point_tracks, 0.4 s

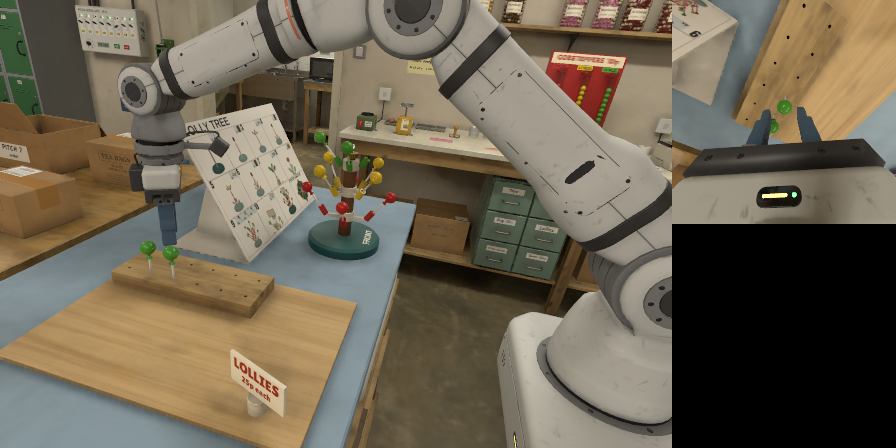R -276 12 631, -8 90 42, 33 42 -84, 37. Base. Camera 421, 8 -90 -42
0: (160.7, 160.0, 0.581)
1: (169.4, 223.3, 0.655)
2: (168.2, 238.2, 0.607)
base: (0.000, 0.000, 0.000)

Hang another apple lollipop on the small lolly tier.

0: (160.1, 164.3, 0.583)
1: (168.7, 227.0, 0.657)
2: (167.4, 242.2, 0.609)
